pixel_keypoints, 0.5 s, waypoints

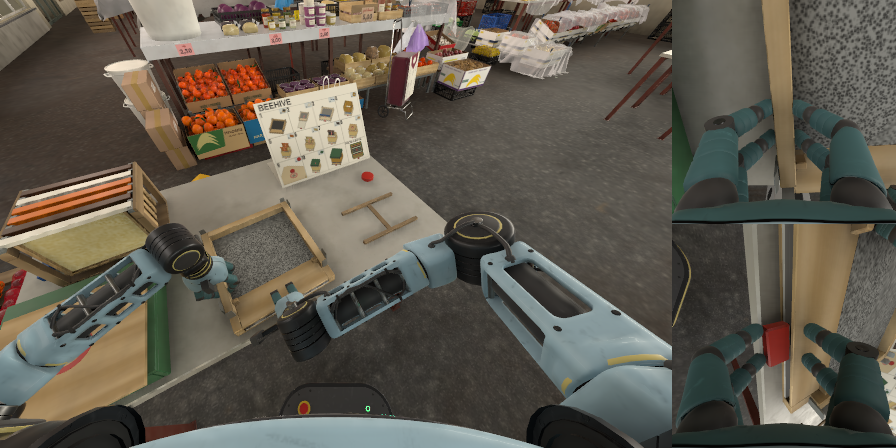R -114 206 557, -29 19 94, -45 -89 4, 40, tips 19 -28 131, 19 28 131, -19 28 131, -19 -29 131. L -295 158 576, -8 53 85, 88 -36 31, 12, tips 19 13 130, 19 -16 131, -19 -13 130, -19 16 131. Base. Head 0 50. Camera 1351, 0 -64 -77

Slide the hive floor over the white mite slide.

R461636478459636483449608482t500501500i500500500m500500500r500501500 L365566493390589491382593498t500490496i500518492m500516493r500483493 B500500500
